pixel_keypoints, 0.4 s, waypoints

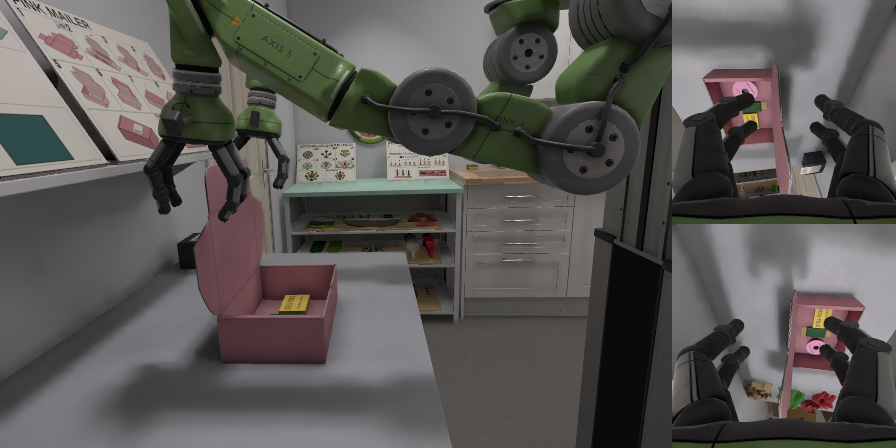R -174 -94 890, -12 99 9, 99 12 -3, 89, tips 18 -52 147, 18 53 147, -18 52 147, -18 -52 147. L -193 -28 593, -10 93 35, -99 -12 4, 66, tips 19 41 147, 18 -41 147, -18 -41 147, -18 41 147. Base. Camera 1215, -4 -98 -22

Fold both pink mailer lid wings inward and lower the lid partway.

R421351501394434501441440500t500504500i500496500m500495500r500504500 L356353500338480500390484500t500495500i500505500m500505500r500495500 B500500500
